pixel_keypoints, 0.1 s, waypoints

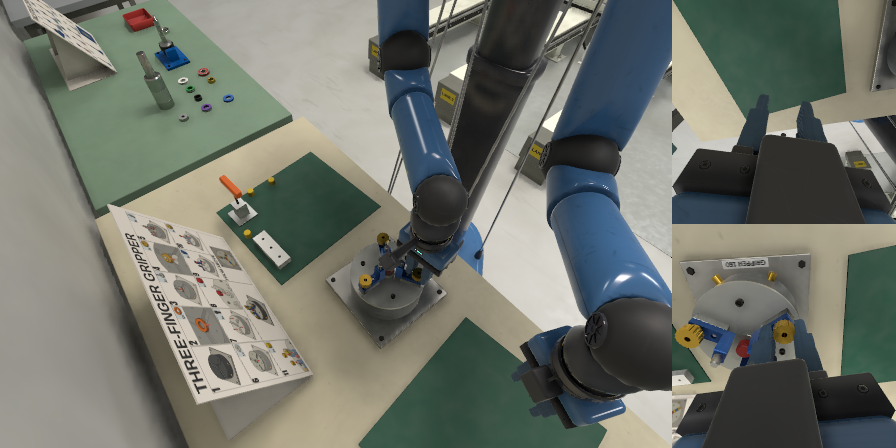R 165 94 699, 6 58 82, 70 56 -45, 24. L 271 229 484, 4 57 82, -26 -78 56, 35. Base. Camera 763, -5 -57 -82

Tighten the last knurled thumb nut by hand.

R591520501578558501586580501 L739716501684717500707779500 B500500500
